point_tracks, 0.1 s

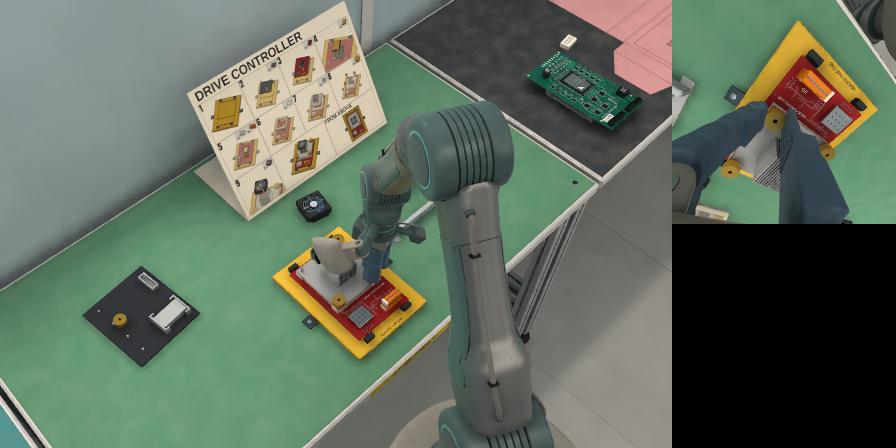R 70 98 1455, -5 67 74, -41 67 -63, 22. Base. Camera 1273, 1 -60 -80
0: (377.1, 232.6, 1.366)
1: (375.5, 265.9, 1.468)
2: (367.3, 281.3, 1.442)
base: (0.000, 0.000, 0.000)

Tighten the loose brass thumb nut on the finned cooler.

0: (378.0, 232.7, 1.366)
1: (373.5, 269.5, 1.462)
2: (365.2, 274.1, 1.453)
